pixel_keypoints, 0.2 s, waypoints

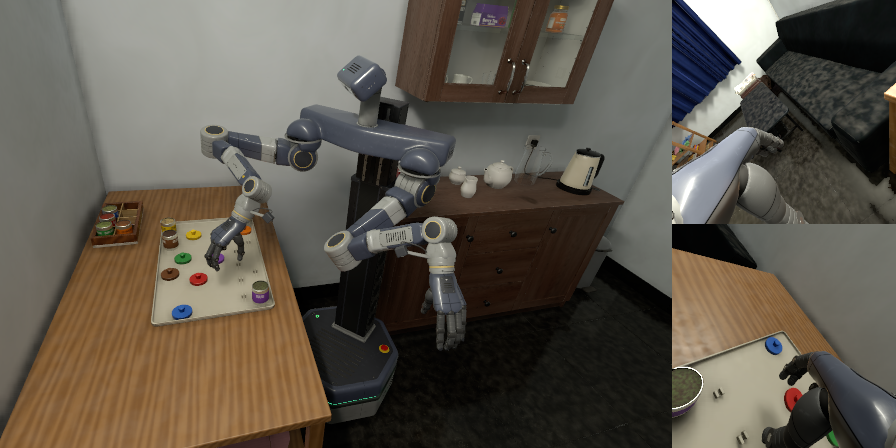R -330 114 1172, -11 86 50, -72 27 -63, 65, tips 15 6 124, 24 86 125, 6 87 125, -10 40 66, -21 40 59. L 238 252 943, -9 86 51, -17 -52 84, 96, tips 15 12 123, 21 -106 124, 4 -106 125, -13 -107 122, -28 -104 102. Base. Camera 817, 9 -86 -50

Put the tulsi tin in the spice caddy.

R404513482418554487392572479t500500500i500500500m500500500r500500500l499500499 L607595500587627500605679500 B500500500
